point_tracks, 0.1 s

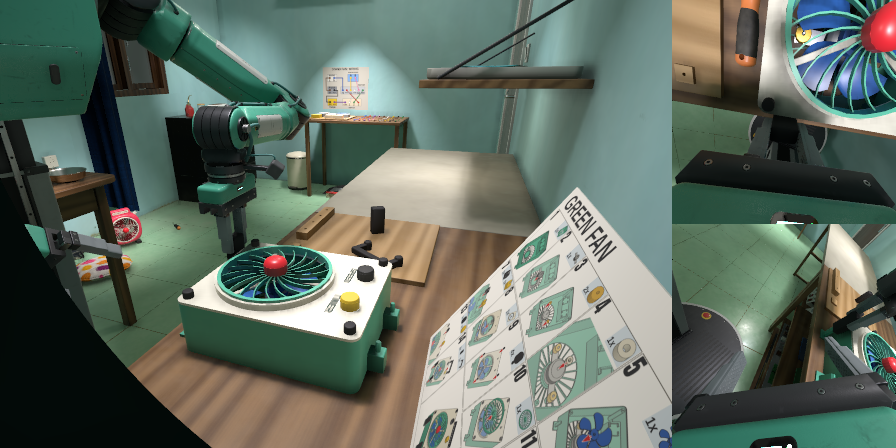R -396 78 595, 36 25 90, 78 -60 -15, 110. L -190 34 702, 0 93 38, -32 36 -88, 33. Base. Camera 1153, -1 -93 -37
0: (-3.0, 260.2, 0.487)
1: (57.9, 295.8, 0.604)
2: (114.1, 248.0, 0.585)
10: (226.3, 178.8, 0.657)
11: (225.2, 246.8, 0.679)
12: (241.2, 235.4, 0.726)
base: (0.000, 0.000, 0.000)

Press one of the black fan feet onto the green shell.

10: (226.6, 181.9, 0.660)
11: (230.7, 245.8, 0.696)
12: (236.8, 241.4, 0.714)
